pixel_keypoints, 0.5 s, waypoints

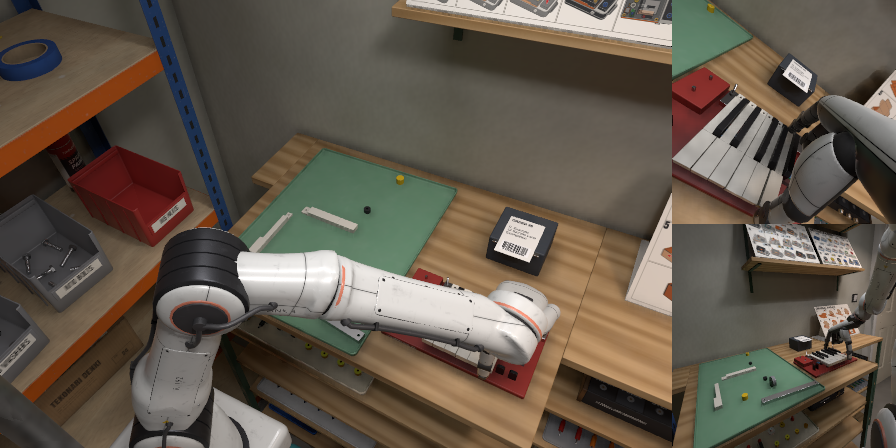R 310 218 970, 8 67 74, 52 -66 54, 92, tips 21 -8 176, 21 148 176, 9 64 89, -14 61 79, -31 59 72. Base. Camera 1801, -9 -69 -71

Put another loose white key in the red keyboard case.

R673604483651695482673623487t500495500i500500500m500499500r500500501l501499501 B500500500
